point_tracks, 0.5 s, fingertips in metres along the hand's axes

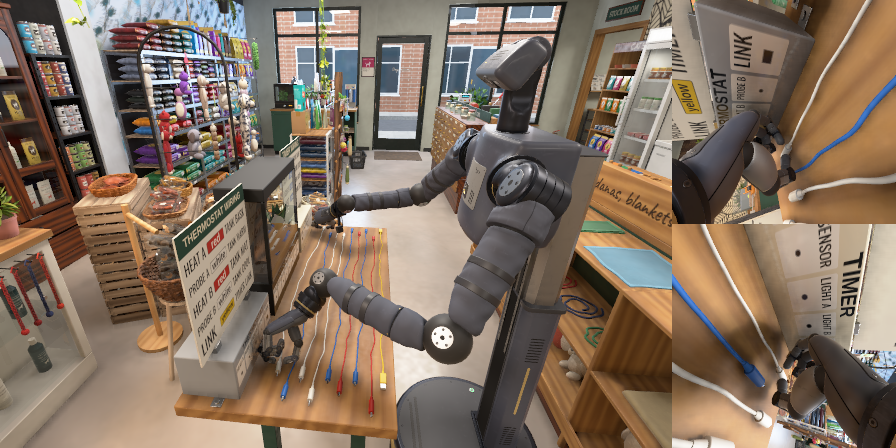R -51 18 1506, 7 46 89, -99 -5 11, 8, tips 18 31 106, 18 63 108, 6 44 74, -10 40 66, -22 39 60. L -135 337 802, -1 97 -24, 100 1 -1, 7, tips 17 -31 106, 18 -63 107, 6 -43 74, -10 -40 66, -22 -39 60. Base. Camera 1526, 0 -91 -41
0: (320.6, 214.1, 1.399)
1: (326.6, 227.2, 1.504)
2: (320.5, 226.8, 1.507)
3 thumb: (0.018, 0.031, 0.106)
4 index: (0.018, 0.063, 0.108)
5 middle: (0.006, 0.044, 0.074)
6 ring: (-0.010, 0.040, 0.066)
7 little: (-0.022, 0.039, 0.060)
10: (280.6, 312.6, 0.831)
11: (283.9, 364.9, 0.802)
12: (272.6, 364.8, 0.802)
13 thumb: (0.017, -0.031, 0.106)
14 index: (0.018, -0.063, 0.107)
15 middle: (0.006, -0.043, 0.074)
16 ring: (-0.010, -0.040, 0.066)
17 little: (-0.022, -0.039, 0.060)
base: (0.000, 0.000, 0.000)

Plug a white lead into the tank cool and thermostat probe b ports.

0: (320.6, 216.4, 1.404)
1: (326.5, 229.2, 1.509)
2: (320.4, 228.9, 1.512)
3 thumb: (0.018, 0.030, 0.107)
5 middle: (0.006, 0.043, 0.074)
10: (280.6, 315.9, 0.835)
11: (283.8, 368.0, 0.806)
12: (272.5, 367.8, 0.806)
15 middle: (0.006, -0.043, 0.075)
